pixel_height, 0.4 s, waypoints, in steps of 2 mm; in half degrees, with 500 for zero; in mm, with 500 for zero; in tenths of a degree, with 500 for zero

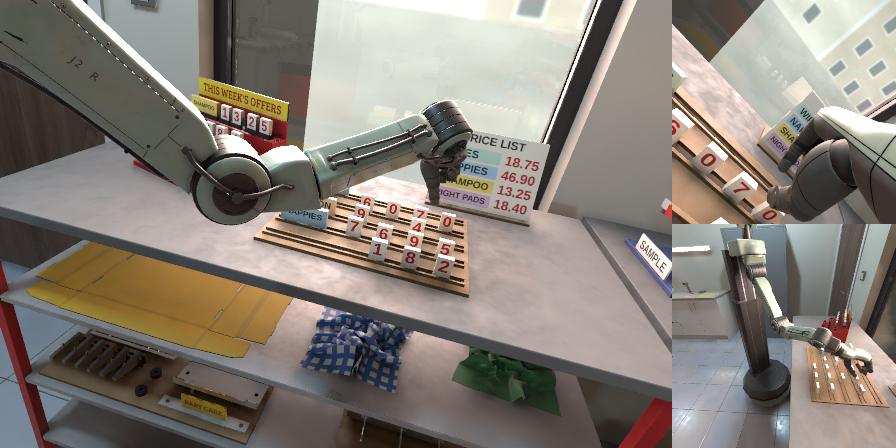R 263 317 820, 28 92 26, 20 -32 92, 11, tips 19 35 149, 21 78 151, 8 52 90, -13 48 80. Base. Camera 1269, 6 46 89, 99 -14 0

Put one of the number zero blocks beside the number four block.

R452201468500498500499t500500500i500500500m500500500r500500500 B500500500
